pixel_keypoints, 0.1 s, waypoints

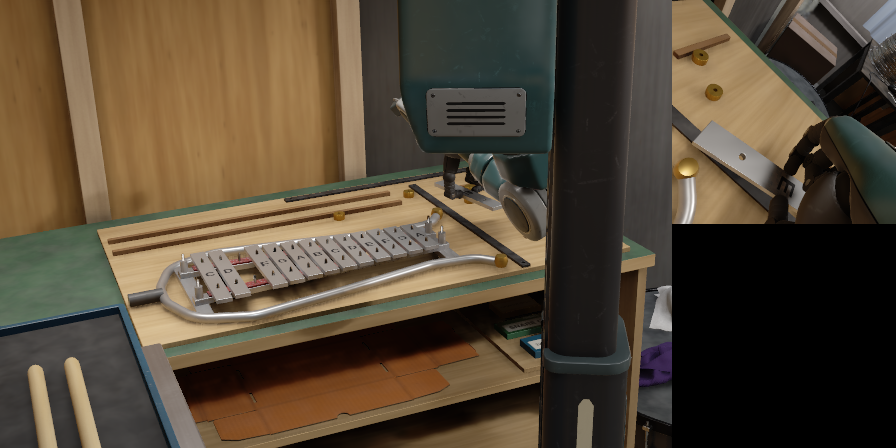R 239 -46 1785, 5 93 37, 86 -23 46, 11, tips 18 28 107, 18 64 108, 6 45 63, -10 43 56, -22 41 51. Base. Camera 692, -5 -93 -37

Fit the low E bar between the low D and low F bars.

R612371491609469492615464491t500507497i501492497m500499501r500500500l500500500 B500500500
